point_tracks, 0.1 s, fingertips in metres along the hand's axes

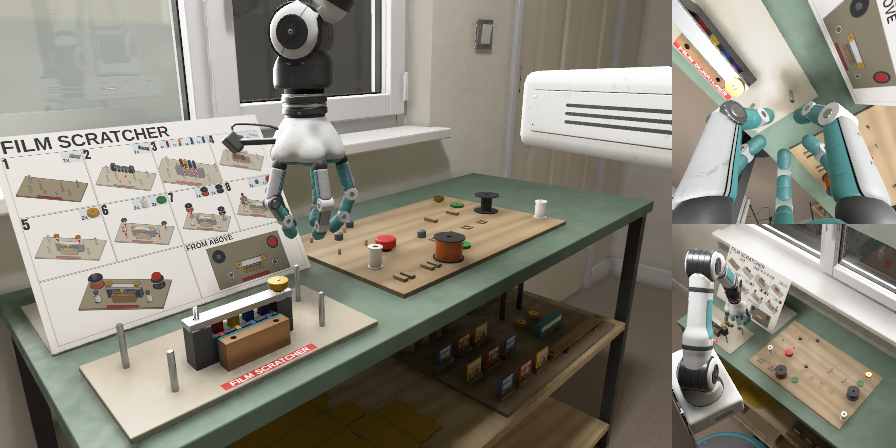R -37 -1 712, 2 96 29, 74 -21 64, 48, tips 0 -32 146, 30 -10 147, 19 26 147, -19 26 147, -30 -10 146. Base. Camera 1103, -2 -96 -29
0: (305.1, 136.8, 0.677)
1: (289.5, 227.5, 0.690)
2: (326.7, 217.4, 0.734)
3 thumb: (0.000, -0.032, 0.146)
4 index: (0.030, -0.010, 0.147)
5 middle: (0.019, 0.026, 0.147)
6 ring: (-0.019, 0.026, 0.147)
7 little: (-0.030, -0.010, 0.146)
base: (0.000, 0.000, 0.000)

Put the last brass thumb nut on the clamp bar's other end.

0: (327.0, 131.2, 0.732)
1: (313.8, 215.8, 0.742)
2: (344.2, 206.2, 0.790)
5 middle: (0.018, 0.026, 0.147)
6 ring: (-0.019, 0.025, 0.147)
